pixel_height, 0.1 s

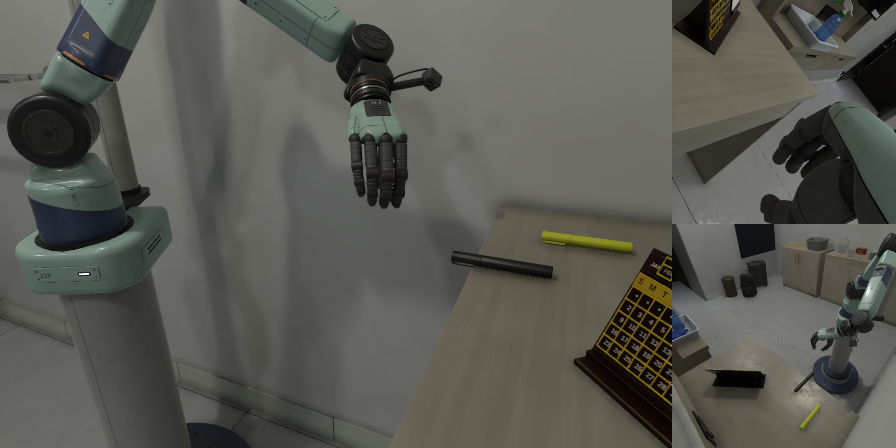R 65 220 613, -2 97 -23, 10 -23 -97, 28, tips 15 25 124, 21 68 125, 4 68 125, -12 69 122, -27 71 109. Camera 326, -2 39 92, 100 4 0

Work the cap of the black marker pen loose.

R417211078506534474501t500500500i500500500r500500500l500500500
